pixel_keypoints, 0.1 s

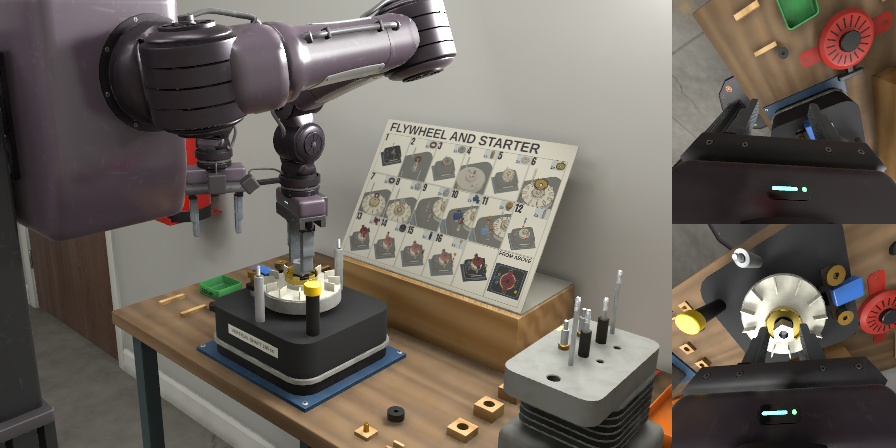R -61 62 1180, 0 95 30, -42 -27 86, 42. L -226 7 1302, 0 95 30, 96 -7 25, 68. Base. Camera 598, 0 -95 -30

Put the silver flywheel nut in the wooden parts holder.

R462452500462561498466543503 L378412500 B500500500
